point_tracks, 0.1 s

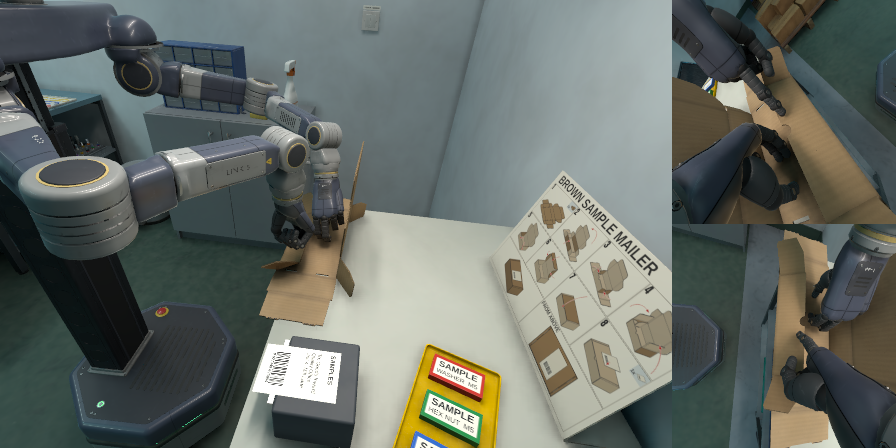R -131 62 705, -41 90 13, 50 11 86, 0, tips 31 83 87, 33 150 88, 5 40 64, -10 38 59, -21 38 54. L -27 13 864, 12 67 73, 6 -74 67, 35, tips 15 -21 125, 23 -69 123, 6 -72 125, -10 -40 66, -22 -39 60. Base. Camera 1319, 6 -83 -56
0: (296.5, 200.8, 0.689)
1: (271.0, 251.5, 0.696)
2: (277.2, 251.8, 0.713)
3: (0.031, 0.083, 0.087)
4: (0.033, 0.150, 0.088)
5: (0.005, 0.040, 0.064)
6: (-0.010, 0.038, 0.059)
7: (-0.021, 0.038, 0.054)
10: (317.8, 194.3, 0.776)
11: (325.8, 220.4, 0.882)
12: (324.0, 235.9, 0.845)
13: (0.015, -0.021, 0.125)
14: (0.023, -0.069, 0.123)
15: (0.006, -0.072, 0.125)
16: (-0.010, -0.040, 0.066)
17: (-0.022, -0.039, 0.060)
base: (0.000, 0.000, 0.000)

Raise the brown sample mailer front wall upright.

0: (301.7, 211.6, 0.703)
1: (272.0, 259.8, 0.699)
2: (278.0, 261.1, 0.716)
3: (0.032, 0.083, 0.088)
4: (0.018, 0.138, 0.102)
10: (317.2, 203.0, 0.789)
11: (325.2, 223.8, 0.903)
12: (322.7, 244.9, 0.856)
13: (0.015, -0.021, 0.124)
14: (0.029, -0.103, 0.123)
15: (0.006, -0.073, 0.125)
17: (-0.021, -0.039, 0.060)
